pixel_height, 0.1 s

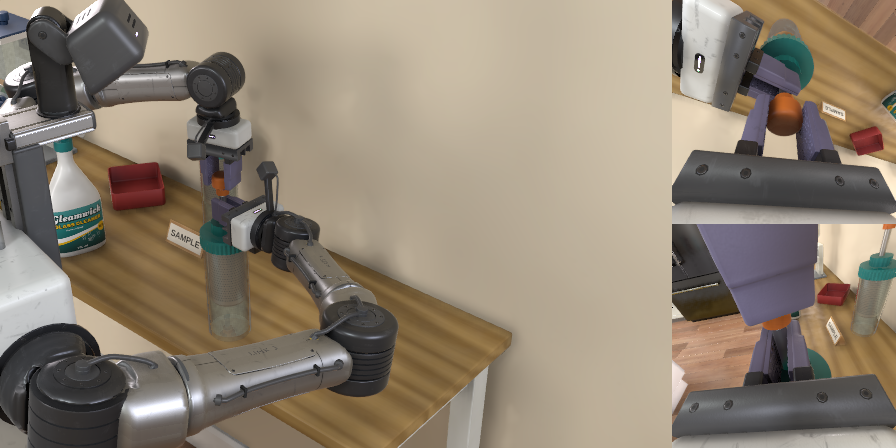R -185 805 1422, -74 0 67, 67 0 74, 11. L -183 746 1422, 0 100 0, -91 0 42, 30. Base. Camera 1061, 1 51 86, 100 -1 0

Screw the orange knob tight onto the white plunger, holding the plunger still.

R222207256500500500489 L221177314500563500470
